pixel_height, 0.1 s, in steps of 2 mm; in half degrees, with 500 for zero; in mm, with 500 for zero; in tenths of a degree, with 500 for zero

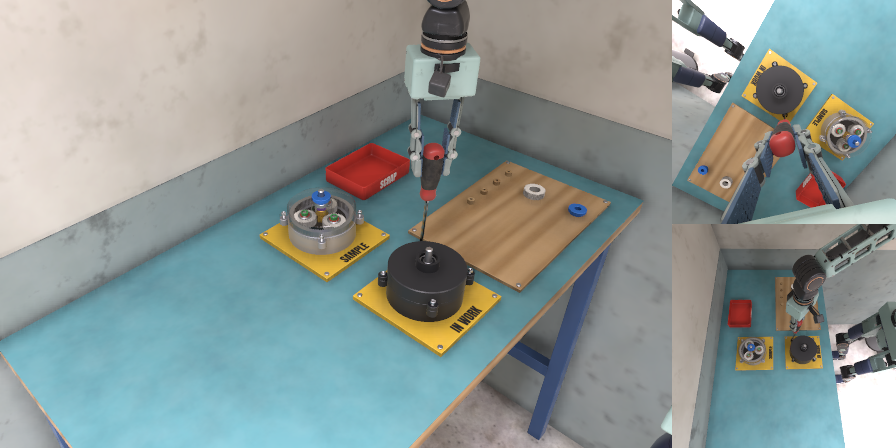R 148 488 813, 0 100 0, -100 0 -9, 32. Base. Camera 1583, -1 60 80, 100 1 0

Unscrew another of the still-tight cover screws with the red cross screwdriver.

R431157550500524500469
